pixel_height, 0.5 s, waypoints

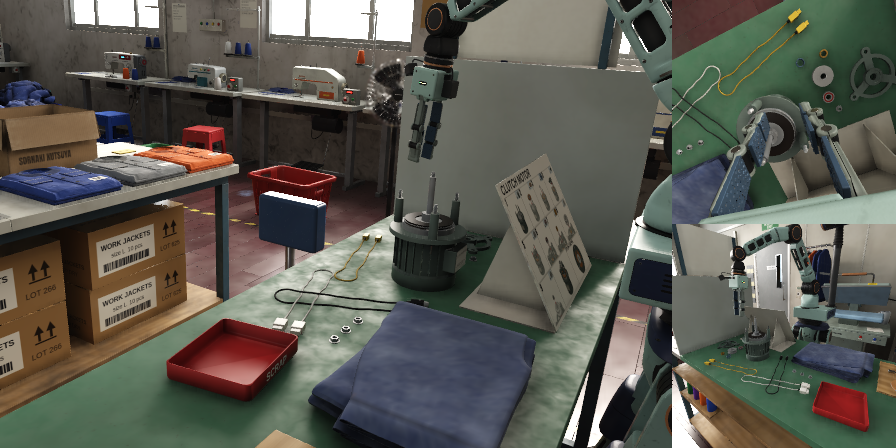R 206 242 1320, -8 99 7, 64 0 77, 44. Base. Camera 520, 1 31 95, 100 -5 0

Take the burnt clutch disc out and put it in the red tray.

R433155283502507503500 B500500500
